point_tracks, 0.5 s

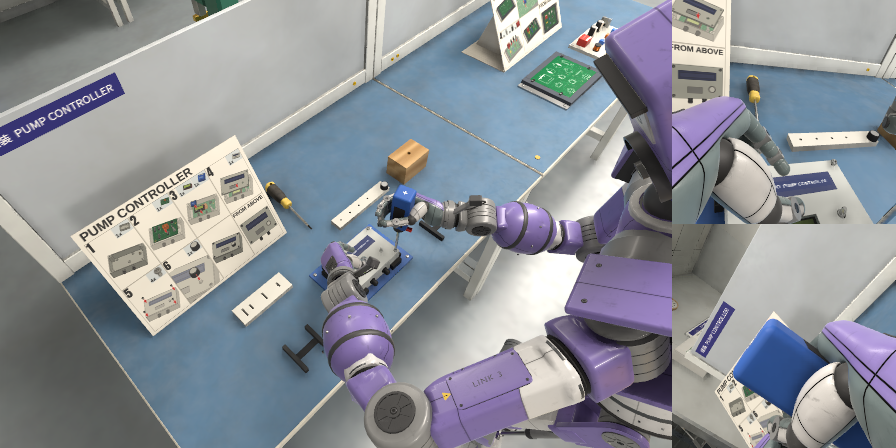R 103 -13 991, -86 43 -29, -52 -69 51, 5, tips 14 32 122, 21 58 123, 4 46 121, -12 51 120. L 49 73 1065, 51 1 86, 71 56 -43, 13, tips 15 -27 124, 15 -67 125, 6 -43 75, -10 -40 66. Base. Camera 1006, -2 -60 -80
0: (425.1, 195.0, 1.026)
1: (385.1, 221.0, 0.984)
2: (378.6, 213.3, 0.997)
3: (0.014, 0.032, 0.122)
4: (0.021, 0.058, 0.123)
5: (0.004, 0.046, 0.121)
6: (-0.012, 0.051, 0.120)
10: (329.2, 256.5, 0.962)
11: (360.7, 257.8, 1.058)
12: (350.6, 249.7, 1.072)
13: (0.015, -0.027, 0.124)
14: (0.015, -0.067, 0.125)
15: (0.006, -0.043, 0.075)
16: (-0.010, -0.040, 0.066)
base: (0.000, 0.000, 0.000)

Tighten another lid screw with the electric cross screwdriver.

0: (425.4, 192.2, 1.018)
1: (384.8, 217.7, 0.977)
2: (379.5, 211.5, 0.987)
3: (0.014, 0.044, 0.119)
4: (0.020, 0.054, 0.122)
5: (0.004, 0.045, 0.121)
6: (-0.012, 0.049, 0.119)
10: (329.3, 256.6, 0.962)
11: (360.8, 257.9, 1.058)
12: (350.7, 249.7, 1.072)
13: (0.015, -0.026, 0.125)
